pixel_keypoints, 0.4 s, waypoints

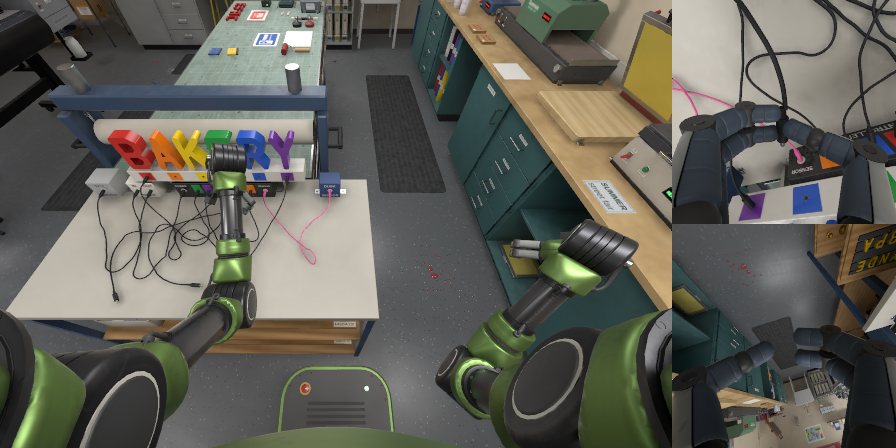R 485 73 662, -11 9 99, -98 -19 -10, 18, tips 0 -18 130, 12 17 130, -12 17 130. L -304 -51 824, 8 59 80, -85 -37 36, 2, tips 0 8 125, 12 -11 130, -12 -11 131. Base. Head 0 55. Camera 760, 0 -57 -82

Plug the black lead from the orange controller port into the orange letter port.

R731542500692542500677538499t500500500i500501500m500501500 L361413551378453542380454550t500484489i500516490m500518488 B500500500
